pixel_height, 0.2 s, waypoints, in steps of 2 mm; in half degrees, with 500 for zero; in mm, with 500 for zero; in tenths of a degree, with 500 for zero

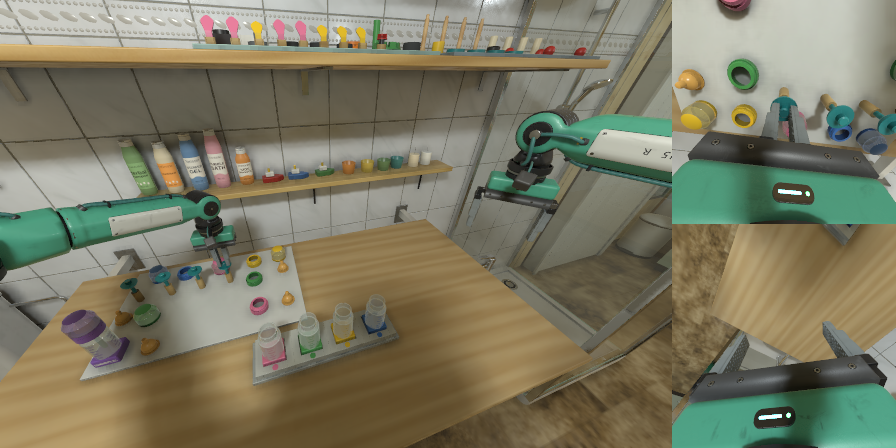R 377 292 426, 0 100 0, -87 0 49, 110. L -363 501 536, 0 100 0, -96 0 -28, 14. Base. Camera 1460, 0 55 83, 100 0 0

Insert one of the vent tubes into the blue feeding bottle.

R499227584 L220254494499500500493 B501500500
